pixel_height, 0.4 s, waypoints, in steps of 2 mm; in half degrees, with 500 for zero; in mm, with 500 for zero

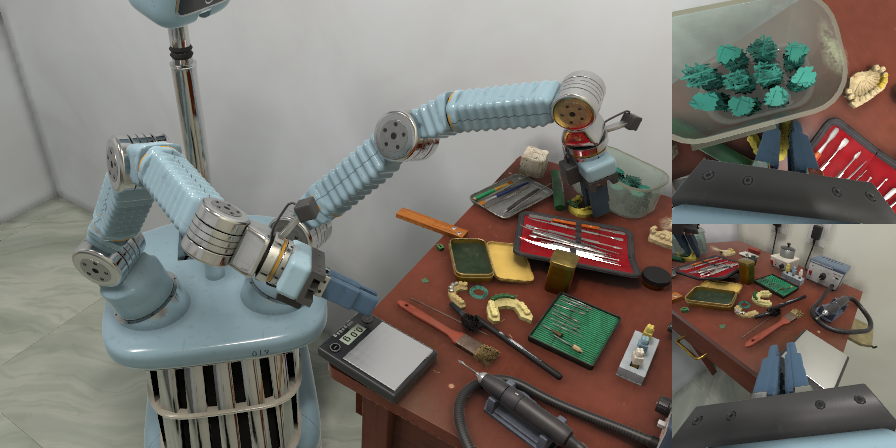R 37 588 636, 89 44 -12, 4 -34 -94, 10. L 461 628 927, 37 93 6, 16 0 -99, 16. Camera 1506, 0 58 81, 100 1 0

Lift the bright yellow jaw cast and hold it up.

R363298460500500500497 L595202441500500500484
